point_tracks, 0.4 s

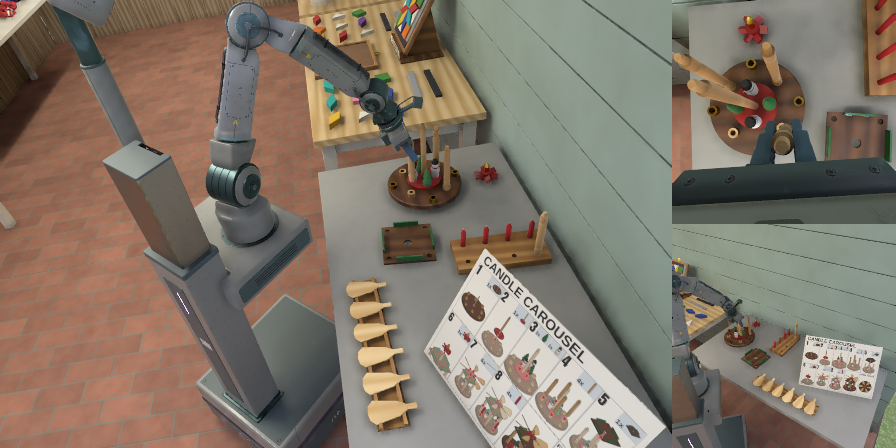R 216 -198 1412, 53 58 61, 12 67 -74, 18. Base. Camera 1027, -14 -73 -67
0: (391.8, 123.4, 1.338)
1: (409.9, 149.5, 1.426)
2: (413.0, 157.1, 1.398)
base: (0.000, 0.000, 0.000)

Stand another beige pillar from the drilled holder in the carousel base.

0: (382.0, 114.6, 1.430)
1: (399.8, 141.4, 1.512)
2: (401.4, 145.1, 1.497)
